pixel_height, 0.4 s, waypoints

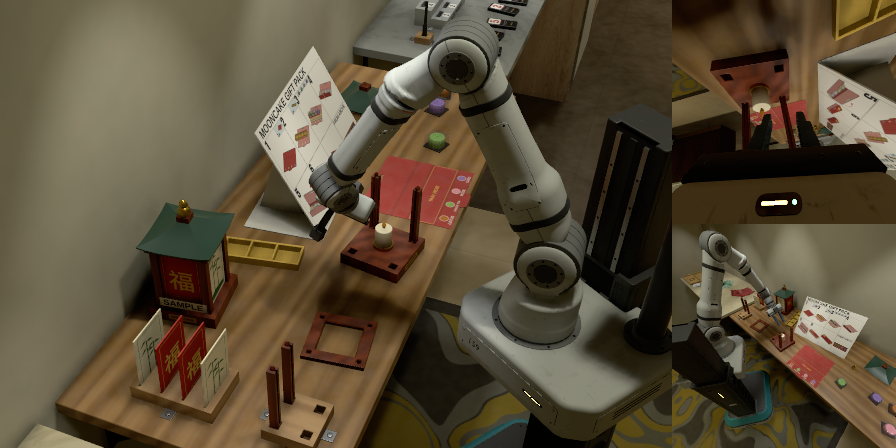R 48 1096 1407, 22 77 60, -87 -13 48, 34. Base. Camera 1242, 0 62 78, 100 -1 0

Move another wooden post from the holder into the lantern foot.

R330246178479487539500 B500500500
